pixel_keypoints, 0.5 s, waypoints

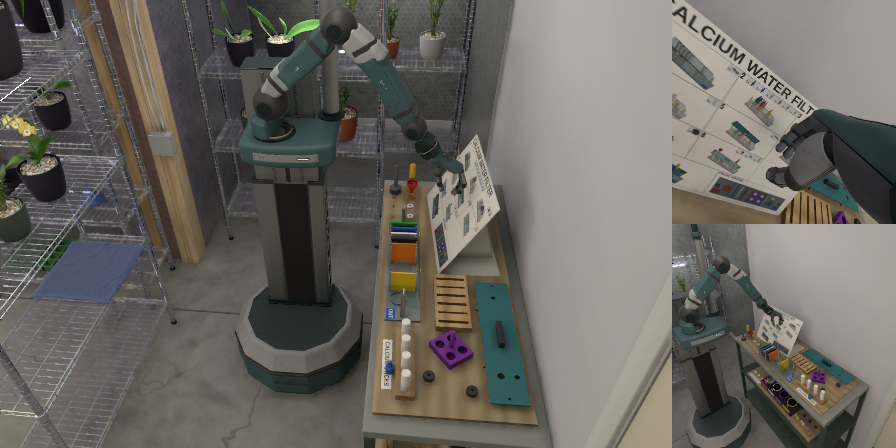R 352 -111 1706, 5 78 62, 95 15 -27, 26, tips 15 26 125, 21 67 125, 4 67 126. Base. Camera 1236, -3 -77 -63

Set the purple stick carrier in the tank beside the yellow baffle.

R614397500605444499616447501t500501500i500500500m500500500 B657500500
